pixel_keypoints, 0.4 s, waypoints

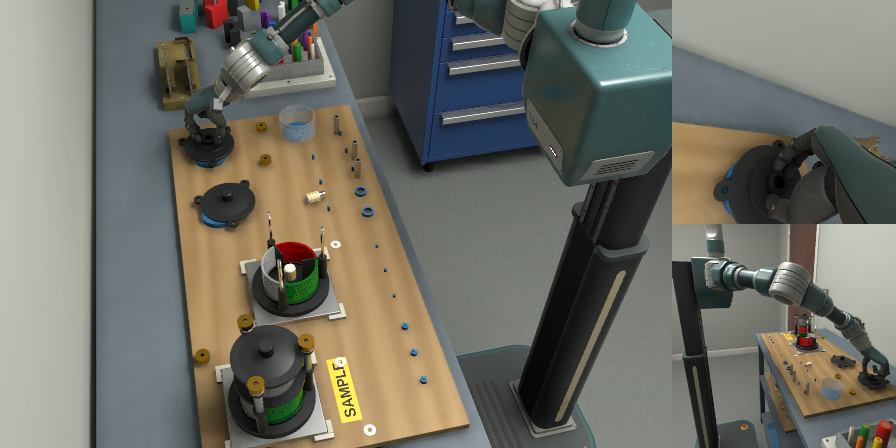R -276 -190 1593, 0 68 74, -94 -25 24, 26, tips 15 25 124, 24 66 126, 7 66 125, -10 40 66, -22 39 59. Base. Camera 1088, 0 -68 -73

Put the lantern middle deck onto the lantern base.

R364301500378370501367366499t500505499i499493499m500494499r500500500l501500499 B499501500
